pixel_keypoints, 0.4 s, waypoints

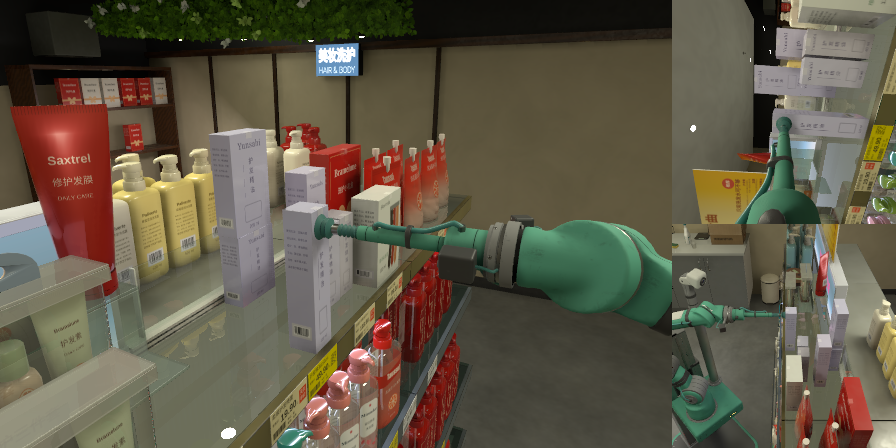R -20 4 585, -89 -12 44, 12 86 49, 40. Camera 1652, -1 -95 -30

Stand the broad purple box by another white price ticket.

R586506495490469503499531498
